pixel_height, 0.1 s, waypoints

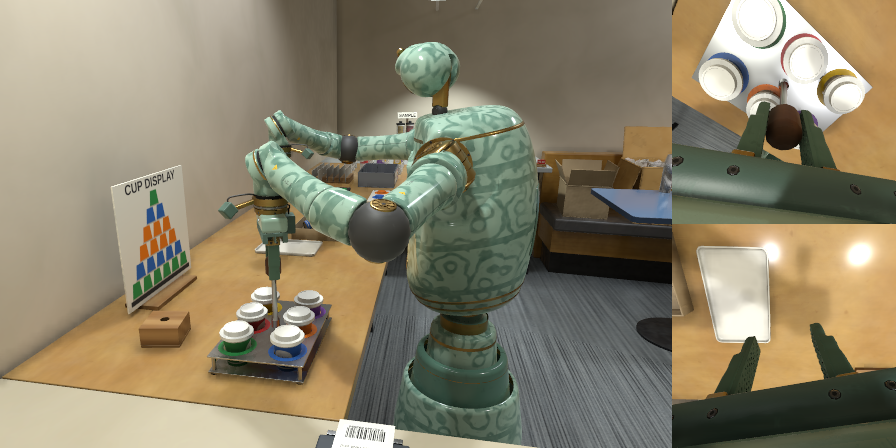R -164 321 1405, 0 100 0, 5 0 -100, 55. L -127 352 891, -1 100 0, -25 0 97, 30. Base. Camera 518, 0 28 96, 100 1 0

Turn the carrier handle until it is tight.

R281196197501500501500 L273268167500554500492 B500500500
